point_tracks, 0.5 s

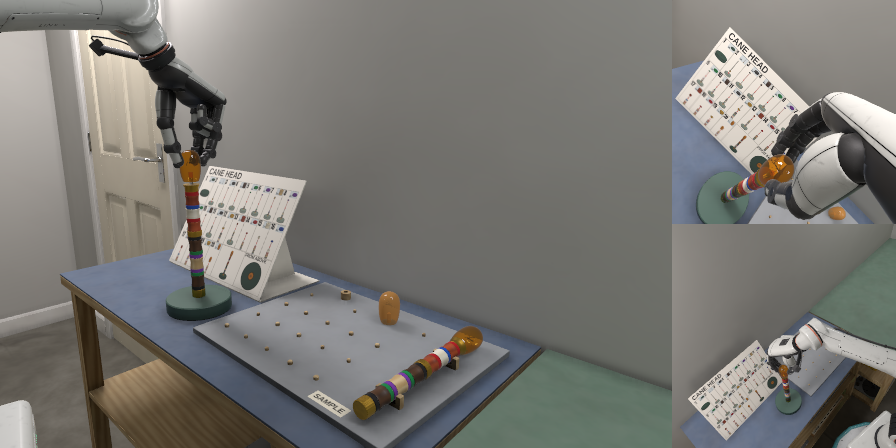R -302 -138 964, -1 97 23, 50 -19 85, 33, tips 22 39 176, 34 92 178, 9 93 178, -14 58 81, -31 59 73. Base. Camera 429, 0 -97 -24
0: (184.7, 95.3, 0.937)
1: (178.1, 156.7, 0.942)
2: (197.6, 154.9, 0.986)
3: (0.022, 0.039, 0.176)
4: (0.034, 0.092, 0.178)
5: (0.009, 0.093, 0.178)
6: (-0.014, 0.058, 0.081)
7: (-0.031, 0.059, 0.073)
base: (0.000, 0.000, 0.000)

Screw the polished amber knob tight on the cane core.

0: (184.1, 95.2, 0.937)
1: (178.2, 155.8, 0.959)
2: (197.5, 155.5, 0.969)
3: (0.023, 0.048, 0.174)
4: (0.033, 0.086, 0.177)
5: (0.009, 0.087, 0.176)
6: (-0.015, 0.062, 0.079)
